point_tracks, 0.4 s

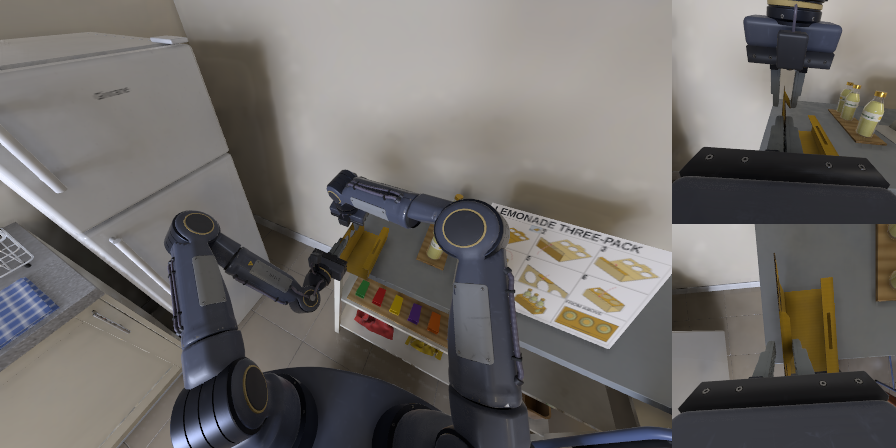R 56 3 776, 16 44 88, 88 34 -33, 24. L 19 62 739, 47 -63 62, 88 33 -32, 1. Camera 705, 0 -70 -72
0: (347.3, 206.3, 0.670)
1: (345.6, 221.7, 0.784)
2: (357.1, 226.0, 0.769)
10: (322.7, 269.3, 0.665)
11: (343.8, 242.8, 0.735)
12: (338.0, 240.5, 0.742)

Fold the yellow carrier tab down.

0: (347.1, 206.1, 0.671)
1: (347.1, 222.2, 0.782)
2: (355.3, 225.2, 0.771)
10: (322.8, 269.3, 0.665)
11: (343.8, 242.8, 0.736)
12: (338.4, 240.6, 0.742)
